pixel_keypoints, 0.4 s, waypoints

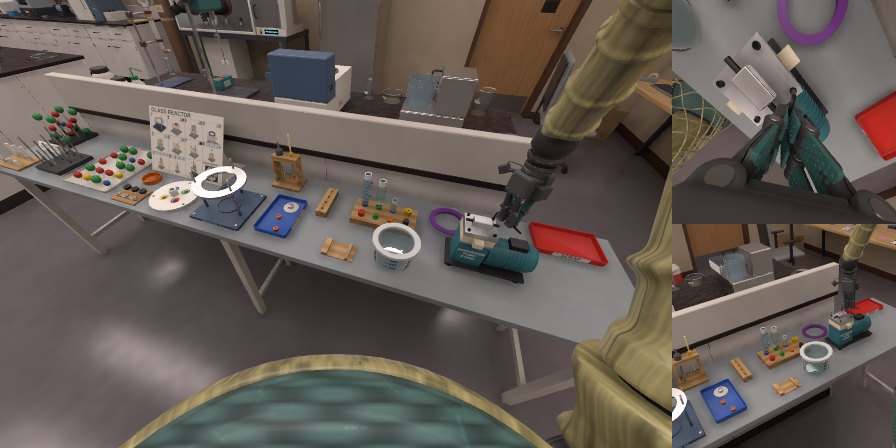R 496 -18 696, 1 75 67, 97 -17 17, 4. Base. Head 0 46. Camera 695, 0 -70 -72

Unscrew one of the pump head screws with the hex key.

R696431519676484518675479526 B500500500
